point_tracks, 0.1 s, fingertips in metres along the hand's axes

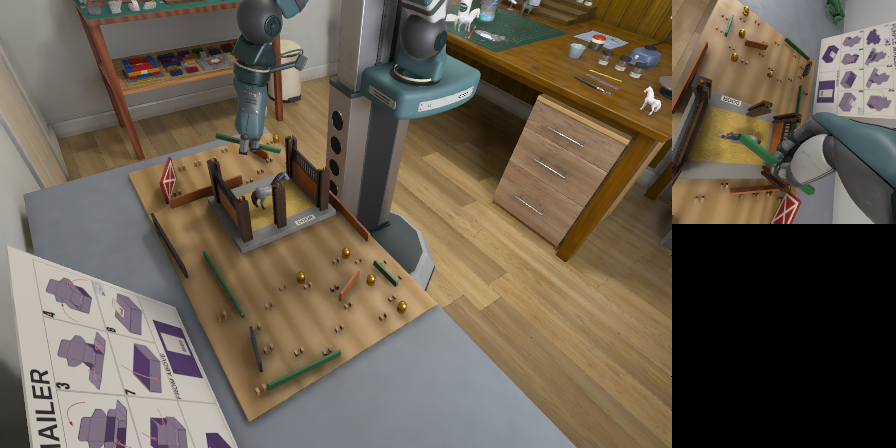R -178 -169 806, -28 30 91, -6 94 -33, 0, tips 15 39 124, 23 54 125, 5 54 125. Base. Camera 653, 6 -71 -70
0: (254.1, 107.9, 0.697)
1: (249.4, 136.8, 0.809)
2: (248.0, 145.5, 0.803)
3 thumb: (0.015, 0.039, 0.124)
4 index: (0.023, 0.054, 0.125)
5 middle: (0.005, 0.054, 0.125)
base: (0.000, 0.000, 0.000)

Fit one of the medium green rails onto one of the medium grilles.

0: (240.2, 105.8, 0.688)
1: (243.9, 141.8, 0.800)
2: (239.8, 149.2, 0.791)
3 thumb: (0.016, 0.056, 0.117)
4 index: (0.021, 0.044, 0.121)
5 middle: (0.005, 0.046, 0.121)
